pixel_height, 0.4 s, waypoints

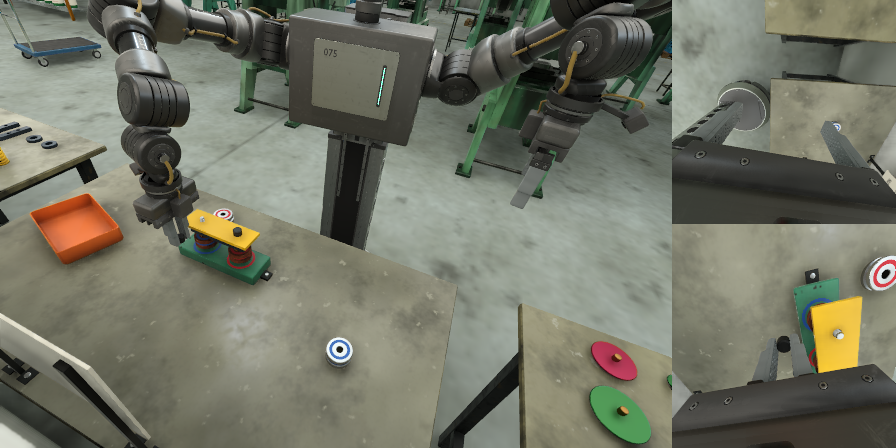R -287 499 503, 0 100 1, 39 -1 92, 18. L 352 275 462, 0 100 0, -54 0 -84, 110. Base. Camera 612, 6 65 76, 100 -10 0

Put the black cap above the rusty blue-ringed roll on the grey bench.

R172273034499500500482 L524183338 B500500500
